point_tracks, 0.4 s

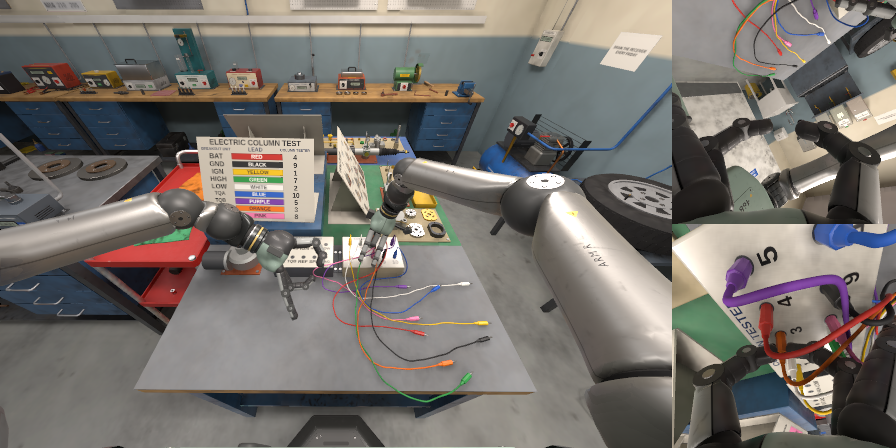R 125 64 806, -26 68 69, -27 63 -73, 6, tips 0 -15 129, 23 102 130, 0 9 131, -23 104 128. L -39 114 520, 83 51 24, 49 -86 15, 22, tips 0 21 129, 23 -103 129, 0 -19 130, -23 -102 130. Base. Head 0 44. Camera 688, 0 -72 -70
0: (383.5, 217.8, 0.724)
1: (370.3, 238.5, 0.816)
2: (369.2, 243.4, 0.797)
3: (0.000, -0.015, 0.129)
4: (0.023, 0.102, 0.130)
5: (0.000, 0.009, 0.131)
6: (-0.023, 0.104, 0.128)
10: (271.9, 247.1, 0.490)
11: (322.6, 264.0, 0.523)
12: (313.6, 280.2, 0.516)
13: (0.000, 0.021, 0.129)
14: (0.023, -0.103, 0.129)
15: (0.000, -0.019, 0.130)
16: (-0.023, -0.102, 0.130)
base: (0.000, 0.000, 0.000)
head: (-0.001, 0.768)

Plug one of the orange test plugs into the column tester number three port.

0: (383.8, 217.6, 0.723)
1: (371.1, 236.6, 0.822)
2: (369.1, 245.1, 0.790)
3: (0.000, -0.021, 0.129)
4: (0.023, 0.103, 0.129)
5: (0.000, 0.021, 0.130)
6: (-0.023, 0.102, 0.130)
10: (272.0, 247.1, 0.491)
11: (322.7, 264.0, 0.523)
12: (313.7, 280.1, 0.517)
16: (-0.023, -0.101, 0.130)
head: (-0.003, 0.769)
